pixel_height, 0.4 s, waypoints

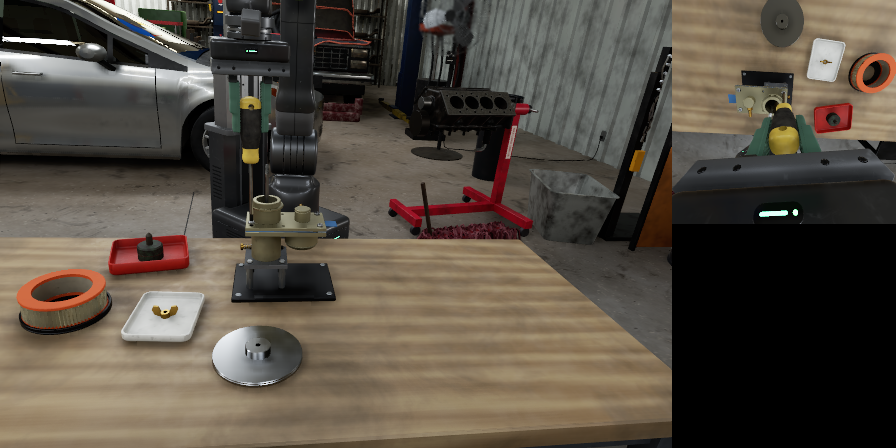R -123 142 716, 0 100 0, -96 0 -27, 31. Base. Camera 439, 3 39 92, 100 -7 0

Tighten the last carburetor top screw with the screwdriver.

R252124295499610500469 B500500500
